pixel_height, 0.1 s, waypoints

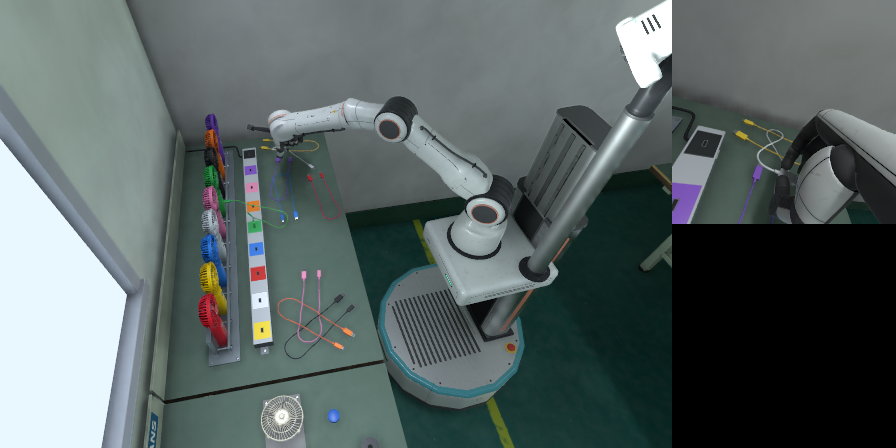R -225 1057 1262, -16 98 10, 16 -7 98, 1, tips 25 49 154, 26 82 157, 9 62 97, -14 58 87, -30 57 78. Base. Camera 1137, -1 77 64, 100 1 0

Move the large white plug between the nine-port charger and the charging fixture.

R269154069499476499499t500501499i500499499m500500501r501500501l501500500 B500500500
